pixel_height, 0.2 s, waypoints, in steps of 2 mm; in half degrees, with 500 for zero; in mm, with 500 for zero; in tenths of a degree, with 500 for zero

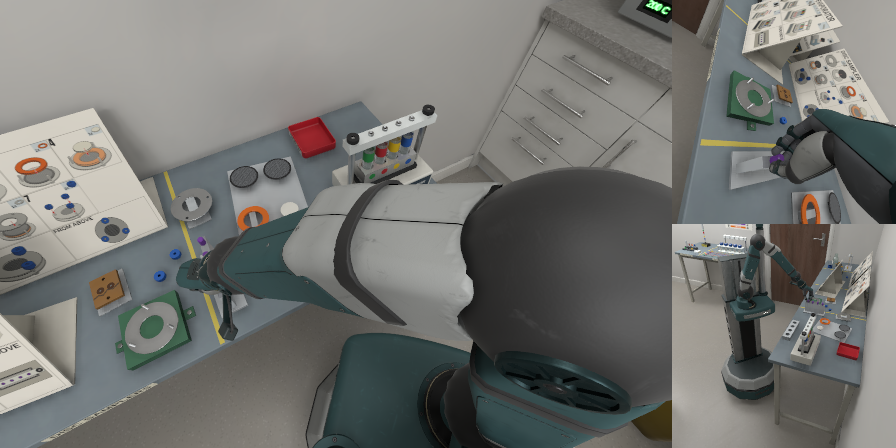R -234 580 216, 4 98 18, -98 0 22, 5, tips 15 36 124, 24 57 125, 6 56 125. Base. Camera 1462, 0 85 53, 100 0 0

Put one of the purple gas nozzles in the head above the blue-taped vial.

R209277462500501500495t501509497i499495498m500496498 B500500500
